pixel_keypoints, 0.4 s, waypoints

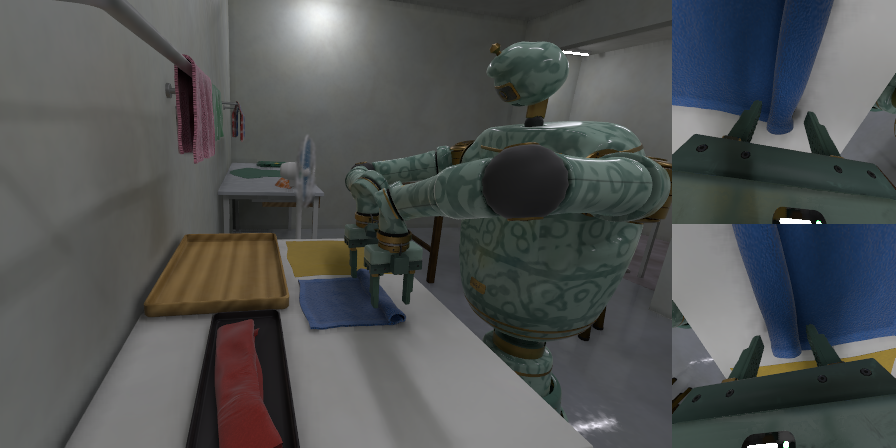R 79 120 897, 0 97 26, -97 5 -22, 60. L 116 161 756, -1 96 29, 97 -6 23, 60. Base. Camera 386, 6 -96 -26

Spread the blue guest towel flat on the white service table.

R515487481528556481497558481 L535516478550595478514600477 B500500500
